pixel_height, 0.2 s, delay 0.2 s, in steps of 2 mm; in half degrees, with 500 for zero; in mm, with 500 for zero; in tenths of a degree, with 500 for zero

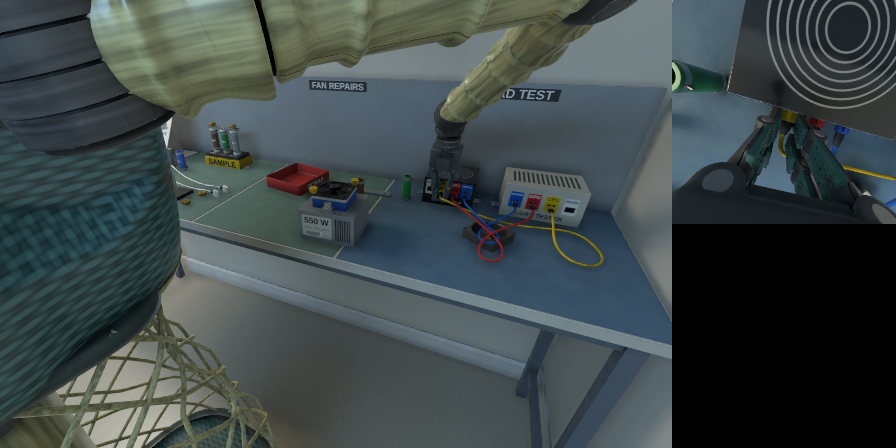R 306 412 887, 5 99 11, 91 0 -42, 17. Base. Camera 1318, -1 50 86, 100 2 0

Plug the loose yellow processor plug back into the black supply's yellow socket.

R441189454501500499483 B500500500
